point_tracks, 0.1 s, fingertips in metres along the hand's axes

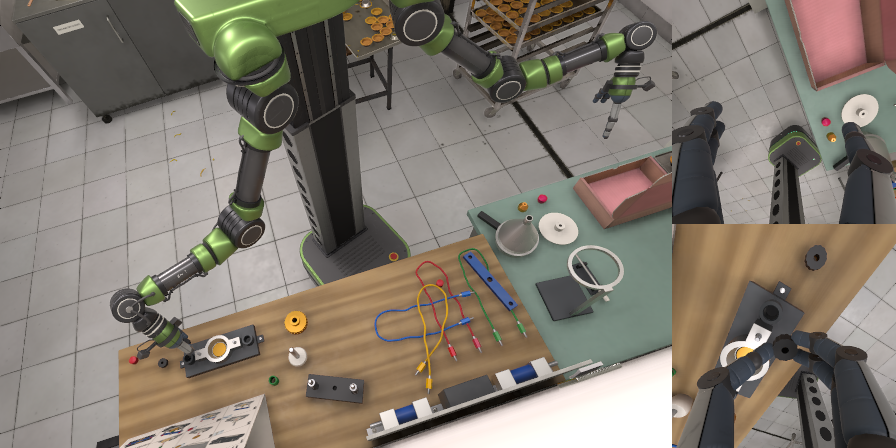R -439 345 1130, 10 49 87, -78 -51 37, 17, tips 0 -18 144, 12 16 146, -12 16 147. L 840 -340 1223, 15 49 86, -18 87 -47, 126, tips 0 75 145, 12 -74 147, -12 -74 147. Base. Camera 2047, -10 -49 -87
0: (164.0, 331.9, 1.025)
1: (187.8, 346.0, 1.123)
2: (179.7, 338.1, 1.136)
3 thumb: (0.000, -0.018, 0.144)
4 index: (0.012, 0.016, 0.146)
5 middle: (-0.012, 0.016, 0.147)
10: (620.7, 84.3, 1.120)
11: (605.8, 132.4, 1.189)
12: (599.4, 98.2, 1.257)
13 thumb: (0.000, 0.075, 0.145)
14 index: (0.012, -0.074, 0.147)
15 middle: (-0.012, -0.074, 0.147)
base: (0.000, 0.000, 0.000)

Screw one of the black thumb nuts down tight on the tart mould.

0: (187.4, 330.2, 1.017)
1: (208.5, 342.2, 1.118)
2: (202.7, 338.3, 1.125)
3 thumb: (0.000, -0.007, 0.140)
4 index: (0.012, 0.007, 0.143)
5 middle: (-0.012, 0.007, 0.143)
10: (620.7, 84.3, 1.120)
11: (605.7, 132.5, 1.188)
12: (599.4, 98.2, 1.257)
